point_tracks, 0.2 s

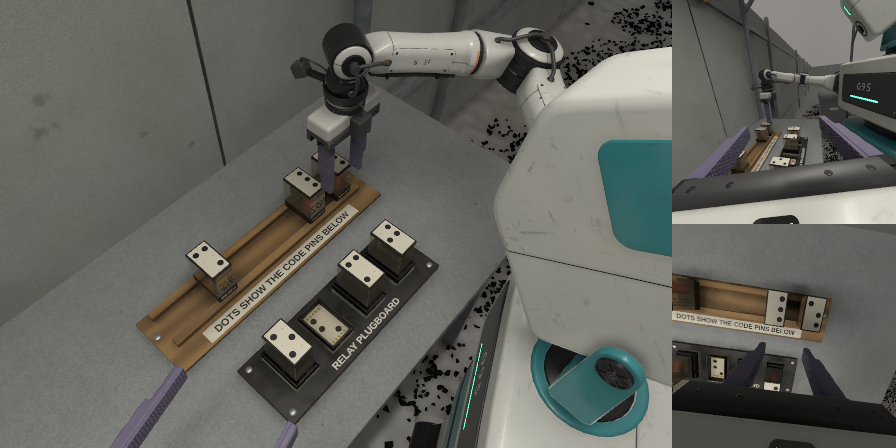R 11 -93 944, -2 59 81, 67 -60 45, 68. L -112 193 543, 43 -68 59, 90 33 -27, 128. Base. Camera 878, 2 -58 -81
0: (342.9, 123.3, 0.847)
1: (324.7, 185.7, 0.925)
2: (356.3, 159.2, 0.964)
10: (156.3, 524.3, 0.472)
11: (290.6, 438.5, 0.523)
12: (171.2, 377.8, 0.563)
base: (0.000, 0.000, 0.000)

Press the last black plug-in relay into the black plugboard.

0: (336.6, 106.3, 0.880)
1: (319.3, 167.6, 0.958)
2: (350.1, 142.6, 0.997)
10: (156.0, 524.1, 0.473)
11: (290.4, 438.4, 0.523)
12: (171.1, 377.7, 0.563)
